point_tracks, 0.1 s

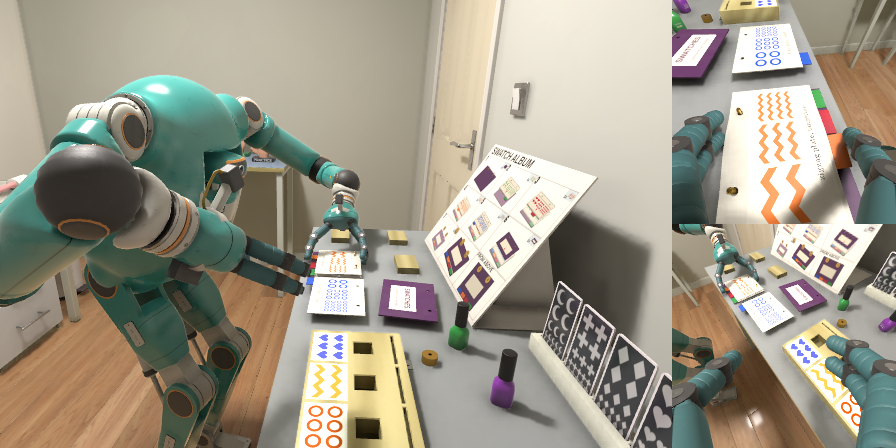R -87 55 506, 45 34 83, 82 21 -53, 83, tips 0 -51 145, 12 49 147, -12 49 147. L -1 75 952, -13 80 -59, -98 -2 18, 117, tips 0 67 145, 12 -66 147, -12 -67 146. Base. Camera 388, 3 -95 -31
0: (197.3, 236.5, 0.407)
1: (238.7, 256.2, 0.533)
2: (297.9, 277.8, 0.479)
3: (0.000, -0.051, 0.145)
4: (0.012, 0.049, 0.147)
5: (-0.012, 0.049, 0.147)
10: (340.7, 214.7, 1.022)
11: (306.9, 253.4, 0.964)
12: (363.3, 255.4, 0.939)
13: (0.000, 0.067, 0.145)
14: (0.012, -0.066, 0.147)
15: (-0.012, -0.067, 0.146)
base: (0.000, 0.000, 0.000)

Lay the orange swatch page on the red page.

0: (197.3, 236.5, 0.407)
1: (238.6, 256.1, 0.533)
2: (298.0, 277.8, 0.478)
3: (0.000, -0.051, 0.146)
10: (340.5, 215.6, 1.023)
11: (307.0, 254.3, 0.965)
12: (362.9, 256.3, 0.940)
13: (0.000, 0.067, 0.146)
15: (-0.012, -0.065, 0.147)
